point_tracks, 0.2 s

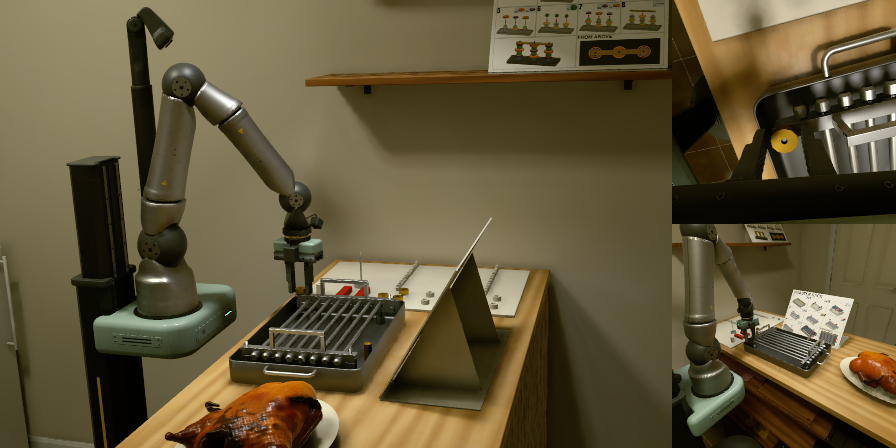R -86 155 2036, 5 97 22, 89 6 -45, 35. Base. Camera 690, -4 -97 -23
0: (296.7, 239.2, 2.009)
1: (289.5, 286.3, 2.048)
2: (309.6, 288.4, 2.024)
base: (0.000, 0.000, 0.000)

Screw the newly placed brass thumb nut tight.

0: (296.6, 239.3, 2.009)
1: (288.0, 287.9, 2.036)
2: (310.9, 286.9, 2.036)
